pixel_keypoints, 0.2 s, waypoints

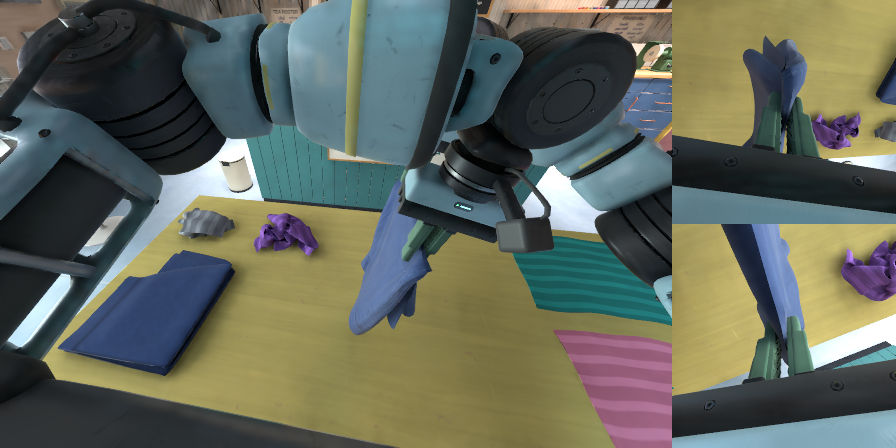R 150 -94 457, -20 70 69, -95 -31 3, 8. L 111 41 314, -21 69 69, -95 -30 2, 7. Base. Head 9 43. Camera 1369, 0 -73 -68

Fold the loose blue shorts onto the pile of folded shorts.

R604340501578432502568428501 L630438497570538498586545498 B500500500
